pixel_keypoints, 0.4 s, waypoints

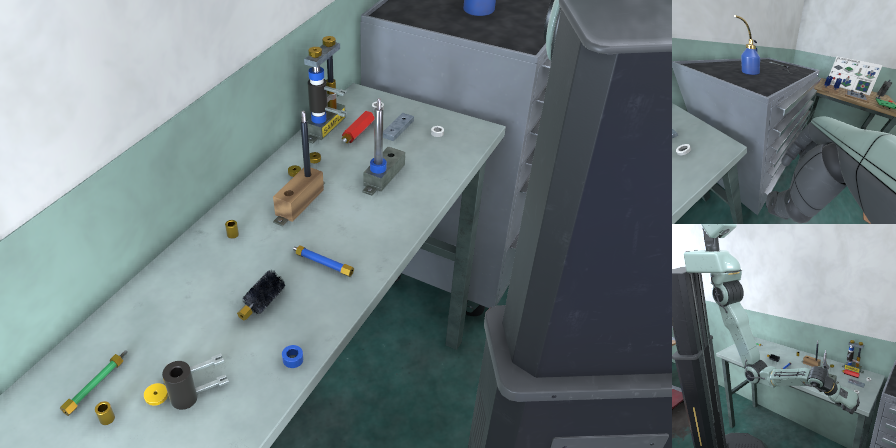R 489 -223 1486, -37 59 72, 36 -62 69, 28, tips 20 24 149, 20 89 150, 8 53 89, -13 48 80. Base. Camera 952, -3 -75 -66

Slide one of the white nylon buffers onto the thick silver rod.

R767277499729348501732332498t500500500i500499500m500500500r500500500 B591500499
